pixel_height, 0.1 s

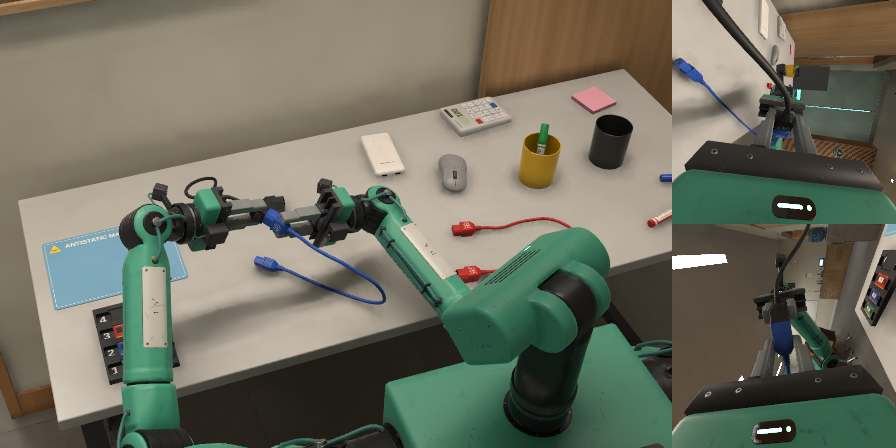R -82 1143 1215, -82 -28 -50, -33 94 2, 27. L -132 1125 1226, 81 28 51, 34 -94 -2, 27. Base. Camera 1349, 1 68 73, 100 -1 0

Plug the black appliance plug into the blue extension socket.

R284224205500499500490 L253211225500499500473 B500500500
